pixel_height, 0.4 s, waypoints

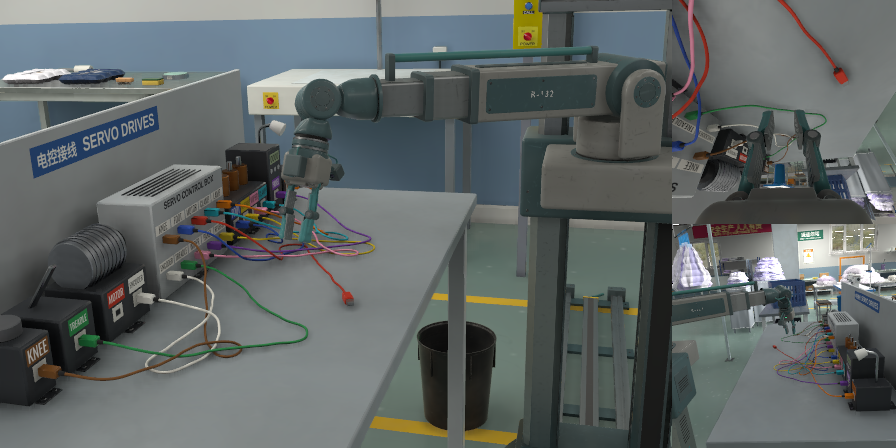R -84 429 1347, -20 93 -32, 86 0 -51, 26. Base. Camera 537, -1 30 96, 100 4 0

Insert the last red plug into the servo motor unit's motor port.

R324246088500443499500 B500500500
